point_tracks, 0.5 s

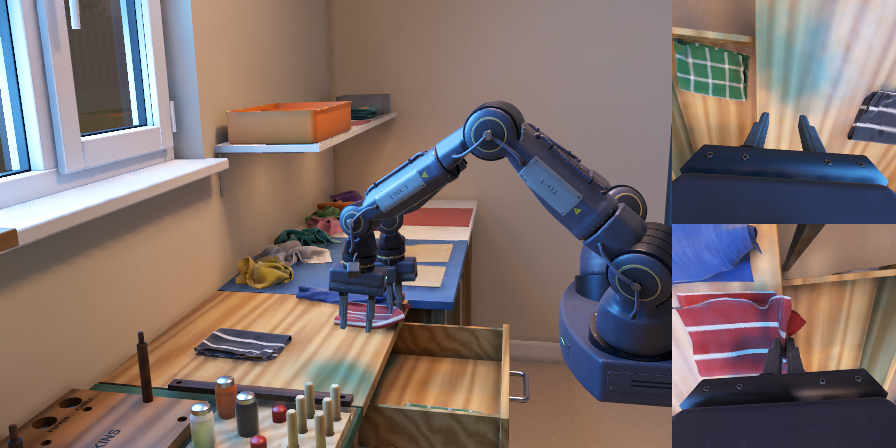R 142 201 1574, 10 97 21, 96 -4 -27, 6. L 42 205 1357, -3 97 25, -97 -9 23, 42. Base. Camera 1353, -4 -97 -23
0: (390.4, 258.9, 1.548)
1: (389.3, 307.4, 1.577)
2: (400.2, 307.3, 1.570)
10: (357.8, 267.3, 1.327)
11: (340.7, 321.1, 1.364)
12: (370.1, 325.0, 1.350)
base: (0.000, 0.000, 0.000)

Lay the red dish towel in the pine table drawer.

0: (400.5, 260.4, 1.540)
1: (403.0, 309.4, 1.567)
2: (413.8, 308.5, 1.560)
10: (357.9, 267.4, 1.327)
11: (340.7, 321.1, 1.364)
12: (370.1, 325.0, 1.350)
